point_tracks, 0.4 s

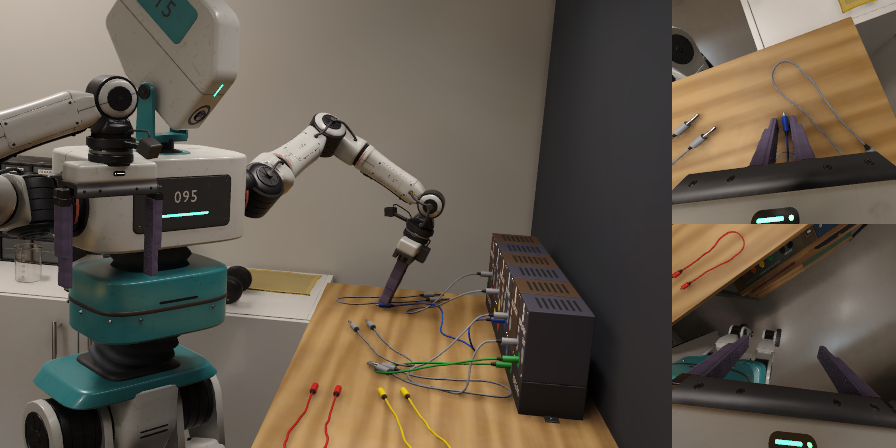R -336 72 1207, -6 98 18, -71 8 -70, 128. L 123 180 1987, -39 88 27, 30 -15 94, 22. Base. Camera 552, 6 -98 -18
0: (109.6, 191.9, 1.185)
1: (151.9, 265.8, 1.258)
2: (61.4, 278.2, 1.155)
10: (405.9, 253.9, 1.955)
11: (387.4, 294.5, 2.006)
12: (383.4, 298.6, 1.967)
base: (0.000, 0.000, 0.000)

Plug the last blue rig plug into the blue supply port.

0: (109.6, 191.9, 1.185)
1: (151.9, 265.9, 1.258)
2: (61.4, 278.3, 1.155)
10: (405.4, 258.7, 1.957)
11: (387.1, 299.2, 2.008)
12: (383.0, 303.4, 1.969)
